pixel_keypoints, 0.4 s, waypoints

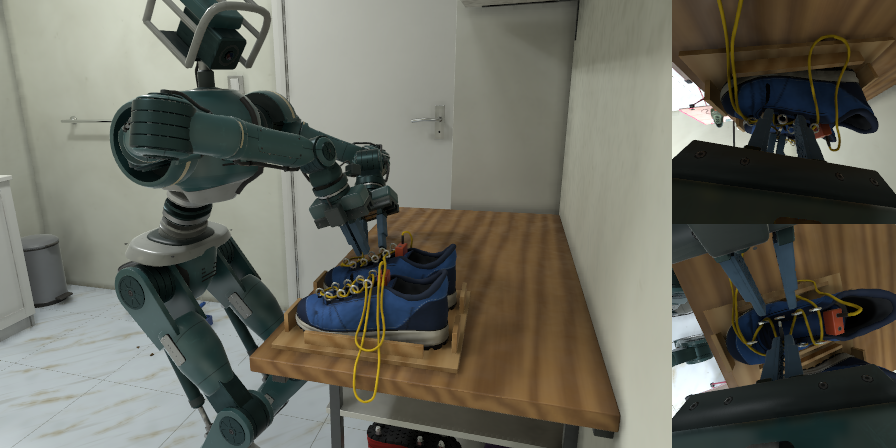R 50 47 1021, 42 84 34, 86 -25 -45, 4. L 78 45 1074, 1 88 -48, 85 -26 -45, 30. Base. Camera 435, -3 -96 -27

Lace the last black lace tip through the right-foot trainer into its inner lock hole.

R500462501521540500530537503 L534459498543529502531534494
